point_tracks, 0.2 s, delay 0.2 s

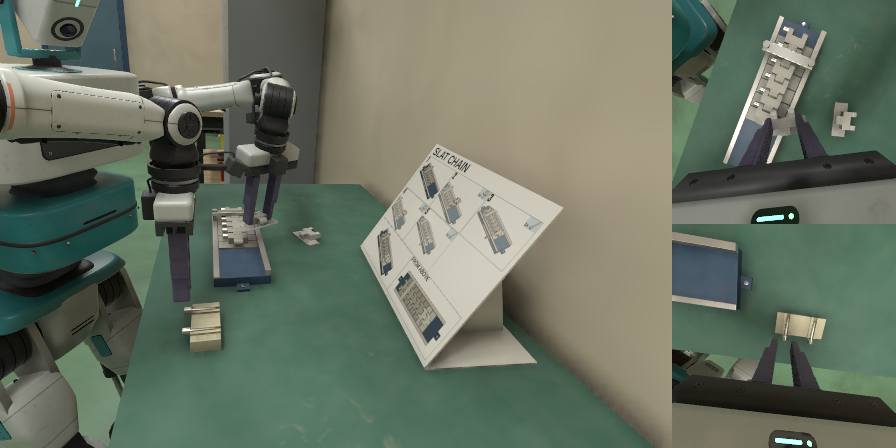R -243 101 636, -9 92 37, 28 38 -88, 24. L -174 -19 896, -24 83 50, 68 -22 70, 41. Base. Camera 418, 9 -92 -37
0: (176.8, 216.3, 0.591)
1: (181.9, 280.0, 0.655)
2: (180.3, 294.4, 0.616)
10: (265.3, 166.1, 0.835)
11: (267.8, 211.8, 0.917)
12: (245.4, 217.5, 0.874)
base: (0.000, 0.000, 0.000)

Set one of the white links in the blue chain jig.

0: (176.7, 216.4, 0.591)
1: (181.8, 280.0, 0.655)
2: (180.2, 294.5, 0.616)
10: (242.5, 173.6, 0.785)
11: (253.3, 223.4, 0.860)
12: (228.5, 224.5, 0.843)
